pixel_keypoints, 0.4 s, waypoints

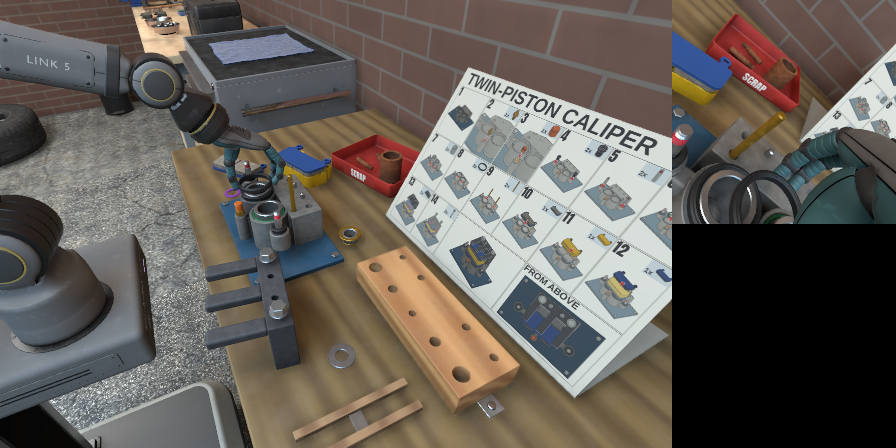R -140 -76 659, 3 79 62, 94 -22 24, 53, tips 12 5 105, 20 71 105, 5 71 105. Base. Camera 457, -3 -79 -62

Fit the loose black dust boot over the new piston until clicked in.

R416353463412463458442443476t501521498i499489499m500490498 B500500500
